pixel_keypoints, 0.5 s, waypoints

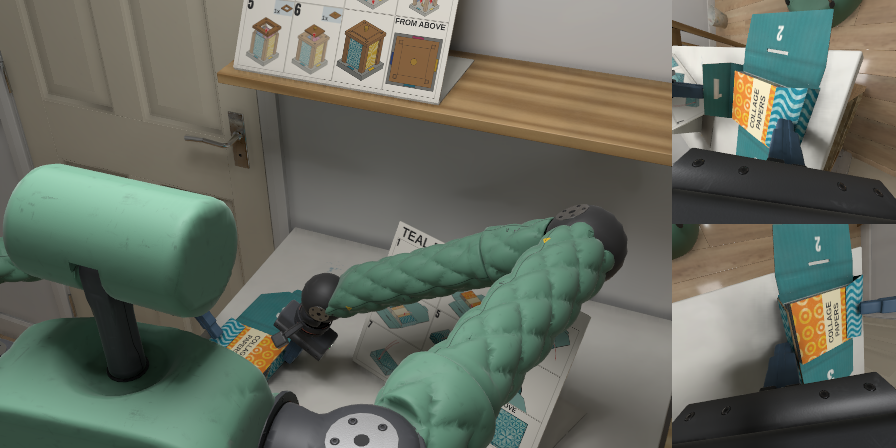R -89 258 1757, -34 61 72, -79 -60 14, 0. L -248 221 1833, 57 80 18, -64 30 71, 0. Base. Camera 2065, -5 -81 -58

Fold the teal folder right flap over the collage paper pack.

R439616522445686512435678516 L345594501377664501382661501 B500500500
